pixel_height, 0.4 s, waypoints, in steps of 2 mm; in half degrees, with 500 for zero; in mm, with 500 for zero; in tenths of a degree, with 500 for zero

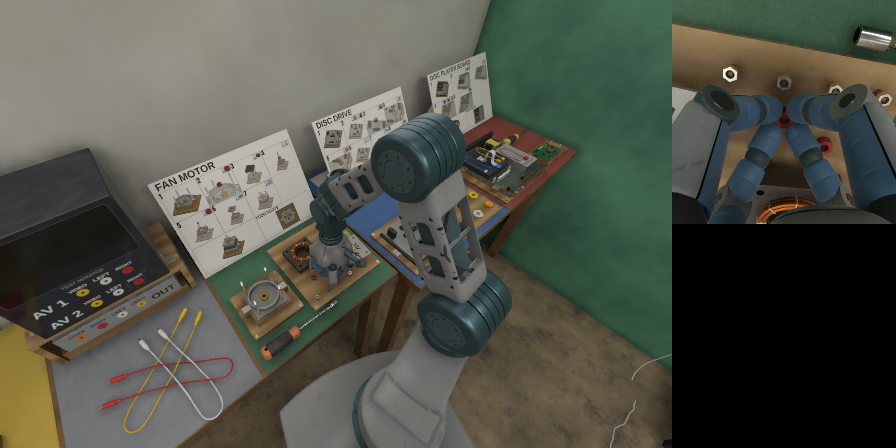R -12 728 463, 0 100 0, -100 0 -8, 12, tips 0 -15 158, 16 0 157, 0 16 158, -15 0 158. Base. Camera 1563, 0 75 66, 100 0 0

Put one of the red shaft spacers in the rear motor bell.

R330268426500495500497t500502500i499500499m500498500r502500499
